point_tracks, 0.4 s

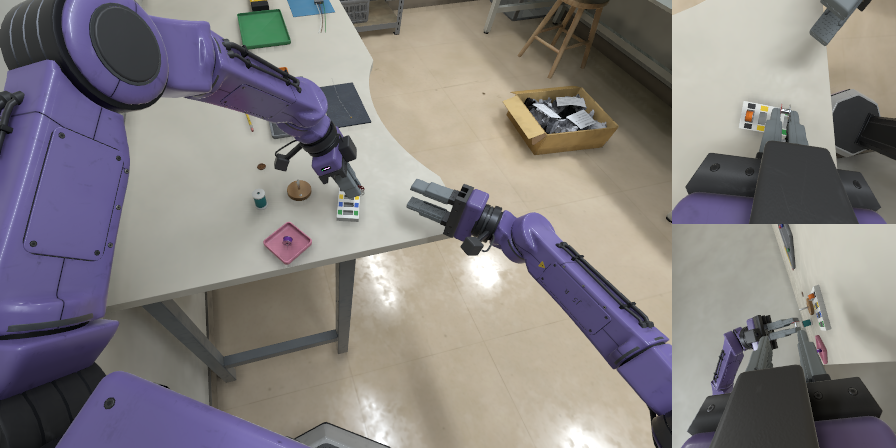R 158 -56 702, -85 -39 34, -2 68 73, 37. L 34 -74 737, 46 57 68, -5 78 -62, 11. Camera 631, 0 -58 -81
0: (476.4, 218.1, 0.661)
1: (418.4, 183.5, 0.682)
2: (413.1, 204.8, 0.723)
10: (323.6, 144.9, 0.655)
11: (351.5, 192.5, 0.727)
12: (351.7, 181.6, 0.747)

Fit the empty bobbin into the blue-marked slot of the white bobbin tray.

0: (476.8, 218.2, 0.661)
1: (418.8, 183.6, 0.682)
2: (413.5, 204.9, 0.723)
10: (340.5, 145.1, 0.657)
11: (344.6, 192.8, 0.746)
12: (345.1, 185.6, 0.758)
